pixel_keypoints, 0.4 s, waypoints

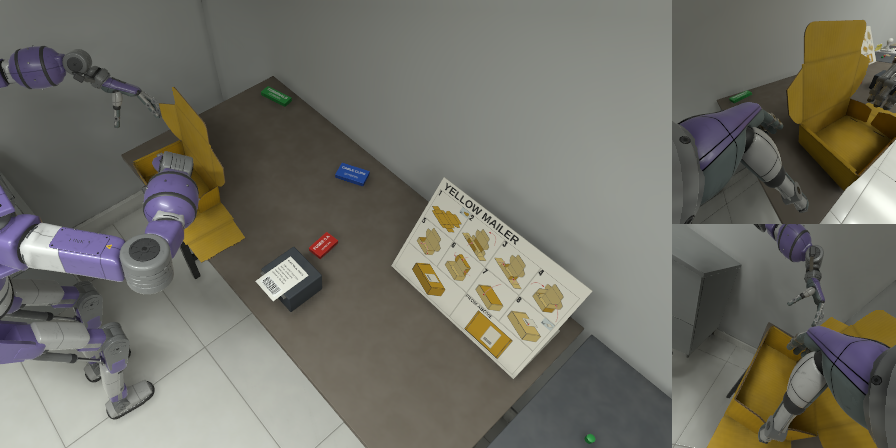R -461 -109 1424, -7 50 87, -53 -76 39, 96, tips 15 -20 118, 21 114 119, 4 114 121, -12 115 117. L -612 -322 1581, 19 89 42, -94 29 -18, 96, tips 15 14 122, 21 -107 123, 4 -108 125, -13 -109 121. Base. Camera 2026, 0 -59 -81

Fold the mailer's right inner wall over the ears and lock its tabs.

R338441478356500482338452480t500500500i500500500m500500500r500500500 L285300472275355494313357479t499499501i500500500 B500500500
